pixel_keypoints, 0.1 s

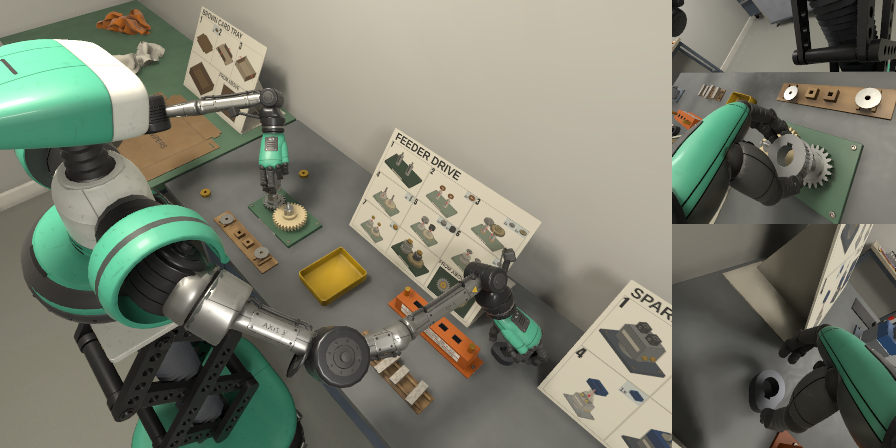R 380 265 956, 1 67 74, 83 41 -38, 66, tips 15 6 124, 23 87 125, 6 87 125, -10 41 66, -21 39 60. L -178 -116 1217, 1 67 74, 0 -74 67, 42, tips 15 -18 124, 24 -75 125, 5 -74 125, -10 -42 56, -22 -42 51. Base. Camera 938, 0 -67 -75

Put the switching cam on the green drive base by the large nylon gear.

R691639500654665501694698499t500501500i500500500m500500500l500500500 L430392510436435505435451513t503466489i498518495m500519494r500501501l500500500 B500500500
